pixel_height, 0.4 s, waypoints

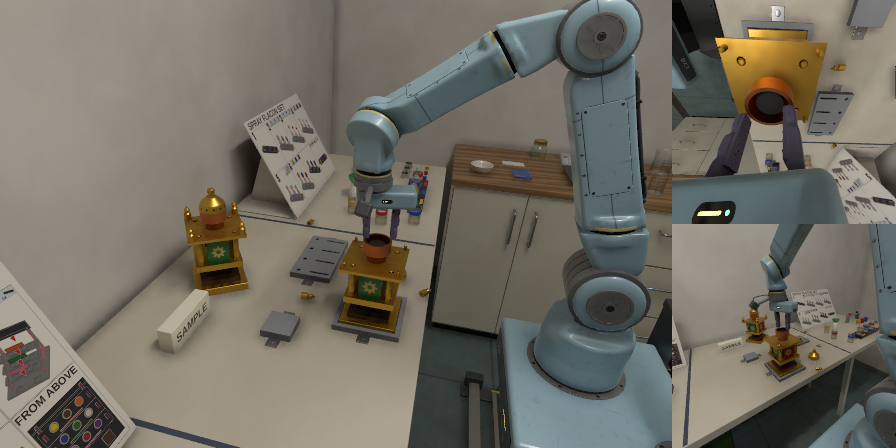R 75 394 733, 1 100 0, -100 1 1, 39. Base. Camera 590, 2 46 89, 100 -3 0

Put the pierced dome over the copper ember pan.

R381214207500479500497 B500500500
